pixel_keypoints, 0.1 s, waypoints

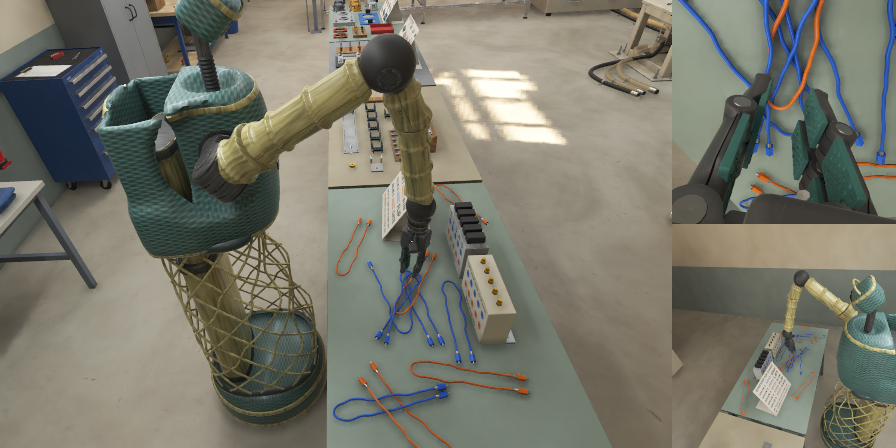R 243 140 1359, -3 84 55, 84 31 -44, 28. Base. Camera 1141, -5 -76 -65

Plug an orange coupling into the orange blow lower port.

R590484508580524514593532514 B500500500
